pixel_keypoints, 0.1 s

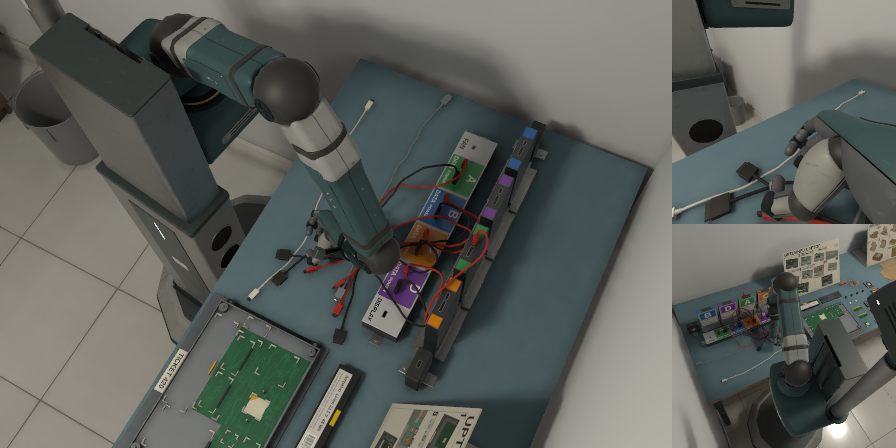R -58 42 1536, -56 44 70, -4 -86 51, 18, tips 17 24 107, 17 71 108, 6 43 74. Base. Camera 1431, -7 -44 -89

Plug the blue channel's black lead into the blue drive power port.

R494501503460544506460523503t500500500i500500500m500500501
